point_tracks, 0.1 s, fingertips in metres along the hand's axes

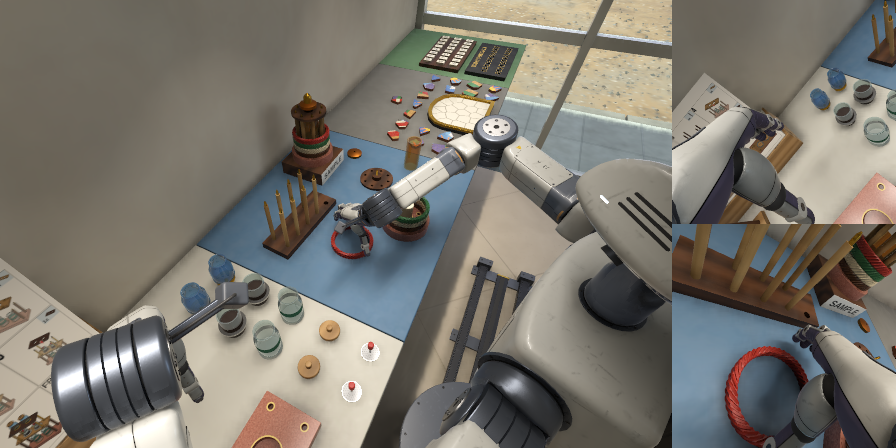R 45 36 999, 3 67 74, -50 -63 59, 96, tips 15 -32 111, 21 125 112, 4 125 113, -12 126 109, -30 121 88. L -216 182 468, 3 67 74, 68 53 -51, 96, tips 15 12 123, 21 -106 124, 4 -106 125, -13 -107 122, -28 -104 102. Base. Camera 792, -3 -67 -74
0: (351.1, 205.6, 0.910)
1: (361.8, 249.1, 0.964)
2: (340.4, 222.6, 1.033)
3 thumb: (0.015, -0.032, 0.111)
4 index: (0.021, 0.125, 0.112)
5 middle: (0.004, 0.125, 0.113)
6 ring: (-0.012, 0.126, 0.109)
7 little: (-0.030, 0.121, 0.088)
10: (133.1, 315.7, 0.380)
11: (194.6, 391.6, 0.439)
12: (155.6, 328.9, 0.498)
13 thumb: (0.015, 0.012, 0.123)
14 index: (0.021, -0.106, 0.124)
15 middle: (0.004, -0.106, 0.125)
16 ring: (-0.013, -0.107, 0.122)
17 little: (-0.028, -0.104, 0.102)
base: (0.000, 0.000, 0.000)

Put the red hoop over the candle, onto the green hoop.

0: (351.1, 207.2, 0.915)
1: (361.8, 250.4, 0.969)
2: (340.5, 224.0, 1.037)
3 thumb: (0.015, -0.022, 0.118)
4 index: (0.021, 0.112, 0.121)
5 middle: (0.004, 0.113, 0.122)
6 ring: (-0.012, 0.114, 0.118)
7 little: (-0.028, 0.110, 0.098)
10: (133.0, 315.7, 0.380)
11: (194.5, 391.7, 0.439)
12: (155.6, 328.9, 0.498)
